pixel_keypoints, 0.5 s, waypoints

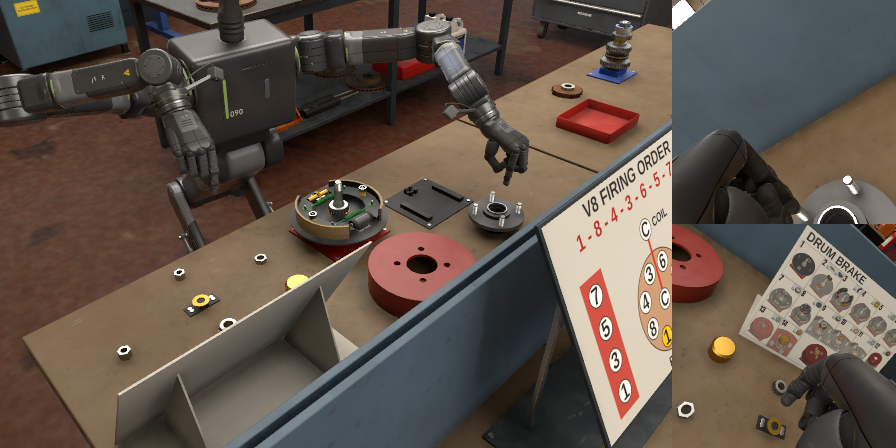R -258 -91 1170, 3 81 58, 54 48 -69, 36, tips 15 12 124, 16 82 126, 6 44 74, -10 40 66, -22 39 60. L 385 -99 1329, 12 91 39, -71 -20 68, 0, tips 21 -44 80, 17 -47 124, 6 -43 75, -10 -40 66, -22 -38 60. Base. Camera 1639, -3 -81 -58

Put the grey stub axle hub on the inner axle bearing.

R364346502369420500378436504t500500500i500501500m500499499r500500500l501500500 L670357504667433504674435504t500500500i499498501m500500500r500500501l500500500 B511605501
